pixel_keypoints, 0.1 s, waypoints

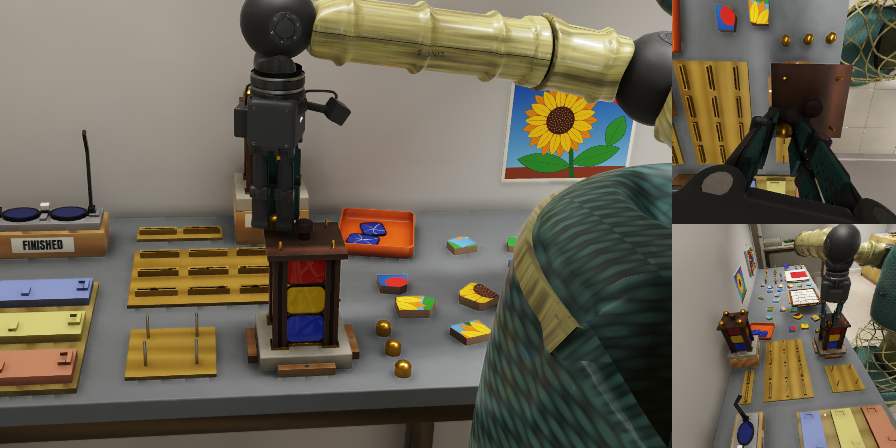R -74 -18 1161, -4 92 39, -14 38 -91, 25. Base. Camera 1426, 3 -92 -40

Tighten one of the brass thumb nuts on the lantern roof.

R441341501442471500436491500 B501500500
